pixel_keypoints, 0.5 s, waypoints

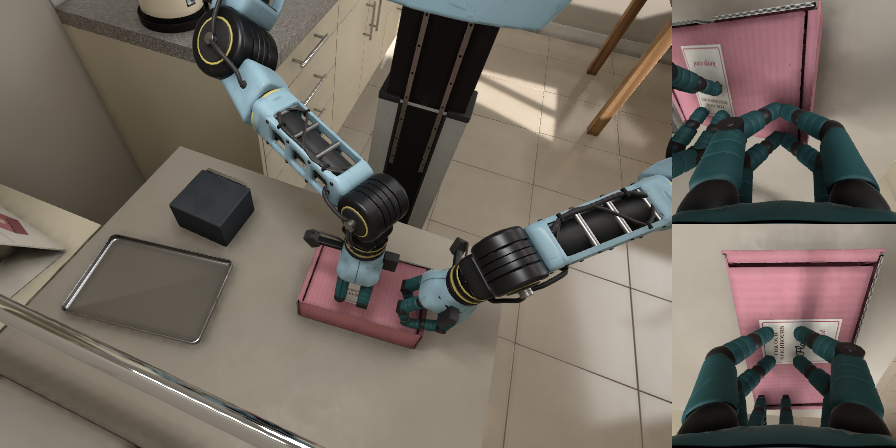R 34 107 646, -5 58 81, 28 -77 57, 19, tips 18 -18 131, 19 18 131, -19 18 131, -19 -18 131. L 129 148 627, -35 47 81, 89 44 13, 0, tips 18 2 129, 19 -8 131, -19 -7 131, -19 2 127. Base. Camera 666, 5 -58 -81

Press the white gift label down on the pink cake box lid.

R531518537520583537524562526t500505498i500491497m500491497r500509497 L618598503582636504568627503t500483490i500530480m500531480r500475485 B500500500
